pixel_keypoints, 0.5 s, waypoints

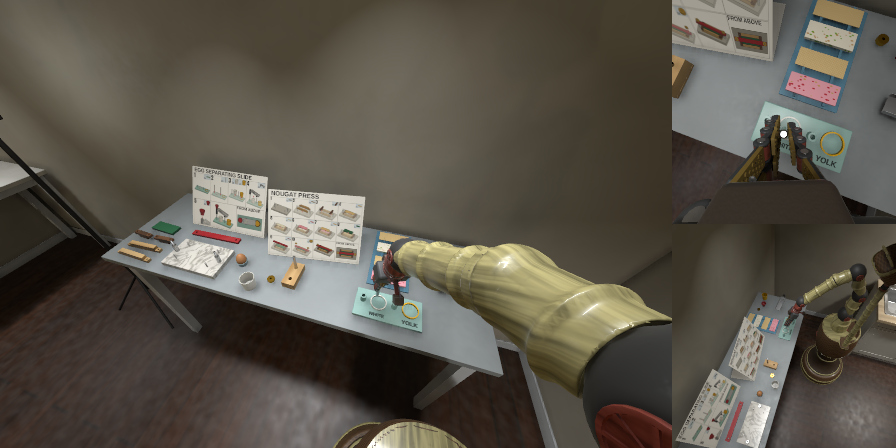R 149 201 758, -4 46 89, 99 -6 8, 11. Camera 806, 0 -74 -67

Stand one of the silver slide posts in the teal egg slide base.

R572584492559597495565596491
